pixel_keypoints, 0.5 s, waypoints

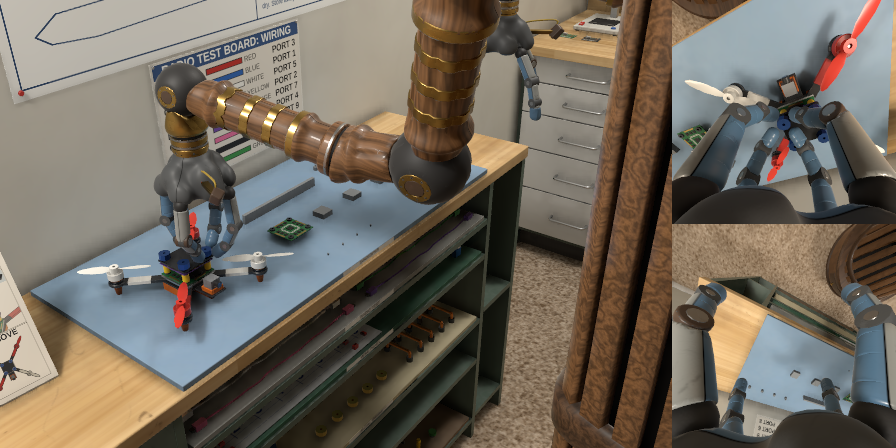R 343 -269 1546, 3 87 49, -83 30 -47, 195, tips 0 -110 179, 109 0 179, 0 109 179, -109 0 179. L -228 38 1258, 3 87 49, -28 48 -83, 28, tips 0 23 178, 23 0 179, 0 -24 179, -24 0 179. Base. Camera 1598, -3 -87 -49

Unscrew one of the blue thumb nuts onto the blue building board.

R662228500693296500621328500 L359440499356535513380529488t500500500i500500500m500500500r501500500 B500500500
